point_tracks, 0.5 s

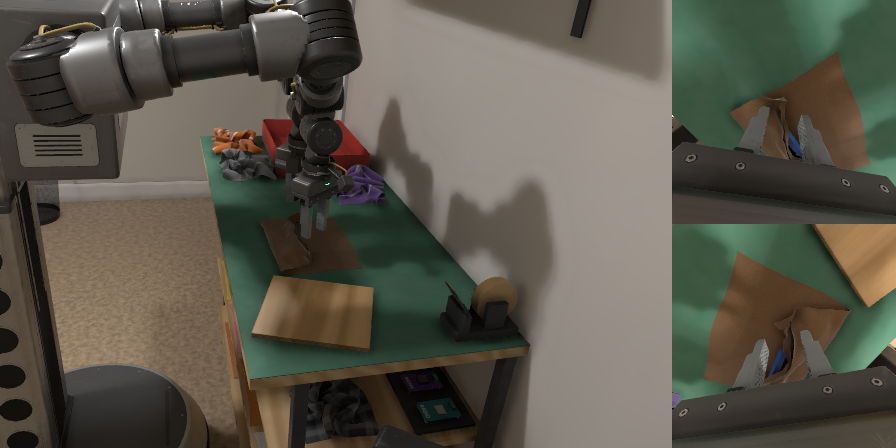R -47 8 1197, -8 89 44, -58 32 -75, 41. L -85 -58 1323, -9 89 44, 90 26 -35, 37. Base. Camera 608, 8 -89 -44
0: (316.8, 173.7, 1.144)
1: (321.6, 222.3, 1.220)
2: (303.7, 231.7, 1.174)
10: (301.5, 148.8, 1.270)
11: (309.2, 201.2, 1.313)
12: (287.6, 195.1, 1.333)
base: (0.000, 0.000, 0.000)

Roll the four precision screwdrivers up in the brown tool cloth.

0: (319.7, 178.1, 1.147)
1: (319.4, 225.4, 1.225)
2: (311.3, 237.1, 1.174)
10: (302.0, 152.2, 1.278)
11: (306.5, 205.2, 1.314)
12: (291.6, 197.2, 1.348)
